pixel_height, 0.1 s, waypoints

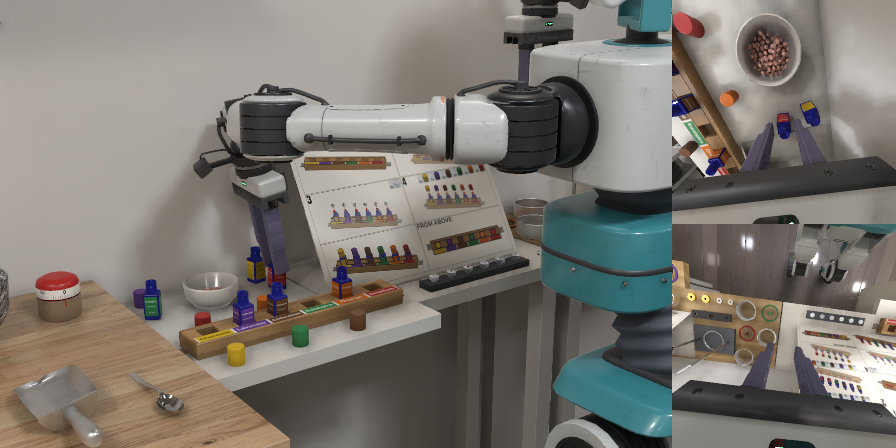R 363 292 1693, 0 100 0, -84 0 -55, 38. L -113 516 1487, 16 98 8, -46 0 89, 38. Base. Camera 554, -1 29 96, 100 2 0

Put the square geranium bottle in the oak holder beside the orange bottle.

R535106261500500500500 L274265031500501500500 B500500500
